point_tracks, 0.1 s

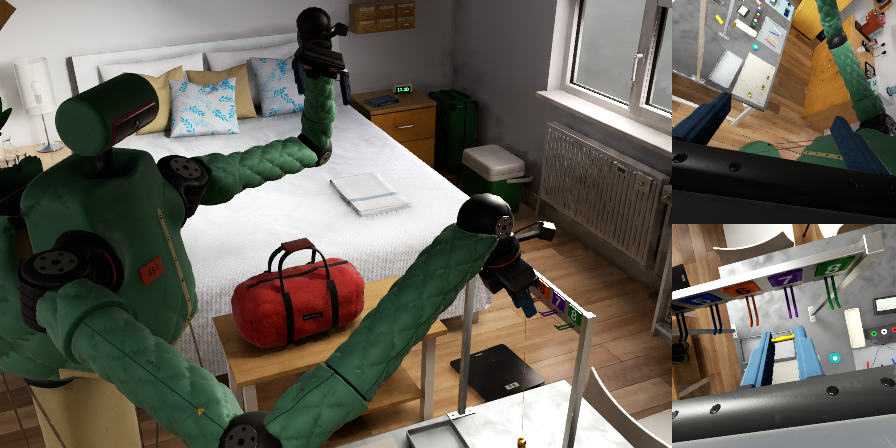R 332 143 1226, 45 71 54, 35 42 -84, 23. L -27 -302 1611, 13 88 -45, -86 -13 -50, 110. Camera 1996, -3 -89 -46
0: (501.6, 257.6, 1.161)
1: (516.5, 298.0, 1.244)
2: (530.3, 310.5, 1.208)
10: (317.3, 52.4, 1.665)
11: (298.8, 86.3, 1.579)
12: (347.3, 98.7, 1.644)

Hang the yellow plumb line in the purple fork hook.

0: (505.8, 261.1, 1.151)
1: (522.2, 303.0, 1.229)
2: (533.1, 312.9, 1.202)
10: (317.2, 52.4, 1.665)
11: (298.7, 86.4, 1.579)
12: (347.3, 98.6, 1.644)
